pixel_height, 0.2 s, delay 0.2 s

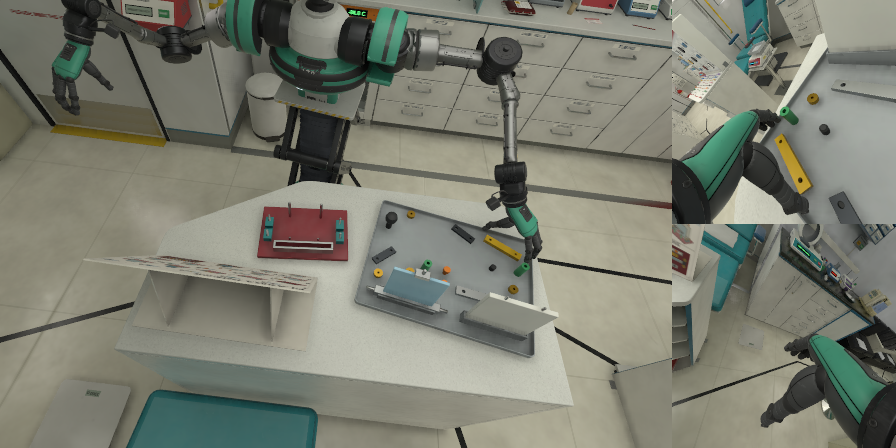R -608 647 803, 0 100 1, -45 1 -89, 96, tips 15 -12 123, 21 106 124, 4 106 125, -13 107 122, -28 104 102. L 551 823 505, -3 100 -4, -71 1 71, 96, tips 15 22 118, 21 -116 119, 4 -116 120, -13 -116 116, -28 -113 96. Base. Camera 868, 7 83 55, 100 -8 0

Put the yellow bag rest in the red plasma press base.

Rt500500500 L504243041500500500500t500500500m500500500r500500500l500499500 B500500500
